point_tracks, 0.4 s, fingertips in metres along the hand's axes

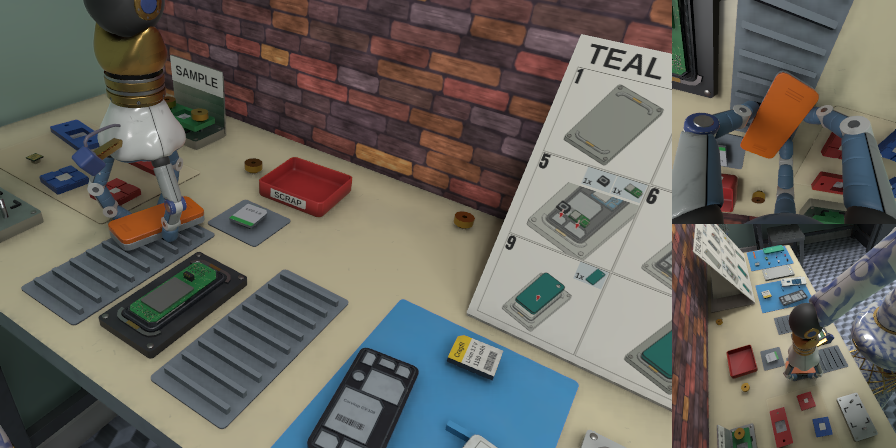R -223 -11 674, -8 83 55, -68 -45 58, 51, tips 0 -40 147, 25 18 145, -25 18 145. Base. Camera 407, 7 -82 -57
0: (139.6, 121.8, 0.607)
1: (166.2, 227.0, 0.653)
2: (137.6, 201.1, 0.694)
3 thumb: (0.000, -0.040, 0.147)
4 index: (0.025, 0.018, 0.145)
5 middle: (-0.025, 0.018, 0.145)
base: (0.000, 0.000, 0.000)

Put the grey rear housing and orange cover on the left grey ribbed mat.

0: (139.7, 122.2, 0.607)
1: (169.3, 230.1, 0.649)
2: (135.1, 199.1, 0.699)
3 thumb: (0.000, -0.047, 0.146)
4 index: (0.033, 0.022, 0.146)
5 middle: (-0.034, 0.022, 0.145)
